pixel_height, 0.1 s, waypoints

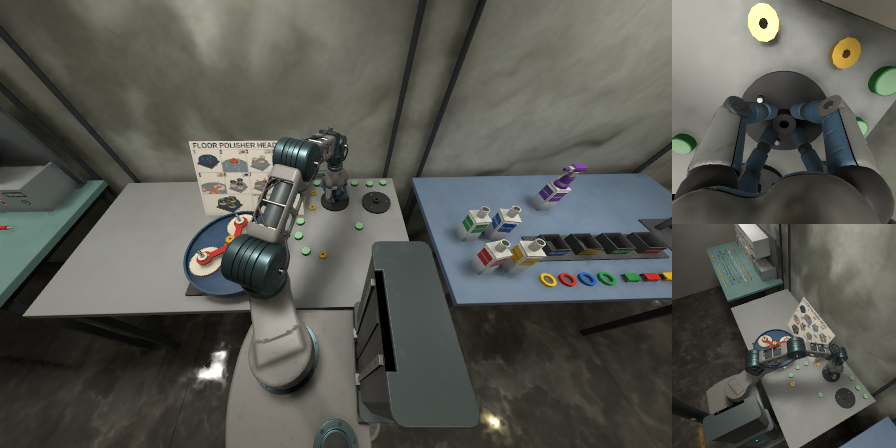R -5 715 716, 0 100 0, 48 0 88, 32, tips 0 -24 158, 25 0 157, 0 26 157, -25 0 158. Base. Head -90 52. Camera 744, 0 79 62, 100 0 0

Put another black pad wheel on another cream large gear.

R334195029500500500497t500501500i497500500m500499500r502500500 B499500500 E501500
